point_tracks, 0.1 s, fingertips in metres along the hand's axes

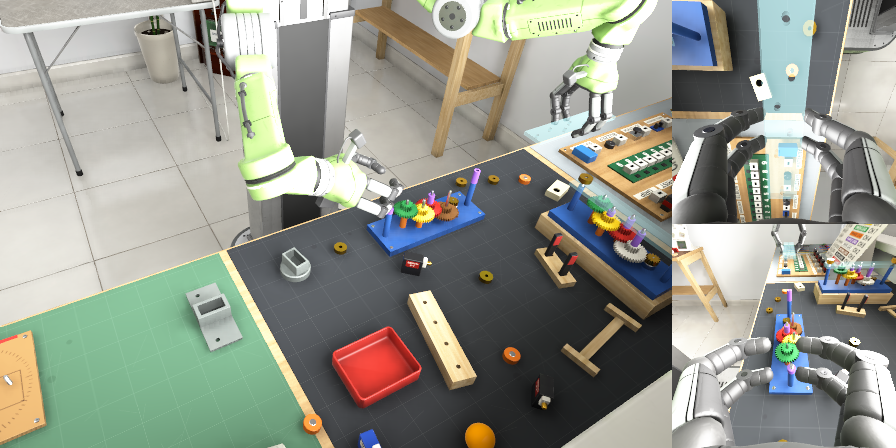R 90 -69 883, 74 3 67, 52 61 -60, 24, tips 19 -20 131, 18 20 131, -18 20 131, -18 -20 130. L 507 -216 1054, -6 73 69, -49 -62 61, 38, tips 19 26 146, 18 -27 146, -18 -27 146, -18 26 145. Base. Camera 688, 6 -72 -69
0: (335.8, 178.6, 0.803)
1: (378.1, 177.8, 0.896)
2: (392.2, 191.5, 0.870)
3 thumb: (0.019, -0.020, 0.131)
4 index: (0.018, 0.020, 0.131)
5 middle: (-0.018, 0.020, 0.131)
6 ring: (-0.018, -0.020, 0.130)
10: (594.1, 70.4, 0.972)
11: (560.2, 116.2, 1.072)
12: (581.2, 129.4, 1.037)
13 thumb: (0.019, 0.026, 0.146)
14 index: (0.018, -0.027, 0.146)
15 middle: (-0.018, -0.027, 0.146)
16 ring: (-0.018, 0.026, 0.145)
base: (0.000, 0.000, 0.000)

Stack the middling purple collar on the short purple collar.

0: (351.4, 171.9, 0.787)
1: (378.1, 177.0, 0.897)
2: (395.7, 189.0, 0.875)
3 thumb: (0.019, -0.019, 0.131)
5 middle: (-0.018, 0.019, 0.130)
10: (594.0, 70.1, 0.972)
11: (562.8, 117.6, 1.067)
12: (578.3, 127.4, 1.041)
13 thumb: (0.019, 0.004, 0.138)
14 index: (0.018, 0.007, 0.131)
15 middle: (-0.018, 0.008, 0.131)
16 ring: (-0.018, -0.007, 0.132)
